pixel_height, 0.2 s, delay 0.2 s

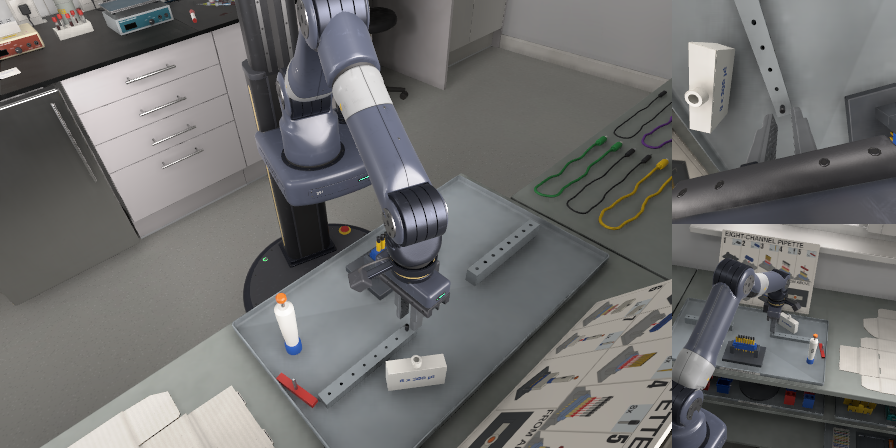R 71 615 435, 0 100 1, -63 0 78, 20. Base. Camera 669, -5 68 73, 100 8 0

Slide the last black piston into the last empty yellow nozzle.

R408321038 B500500500
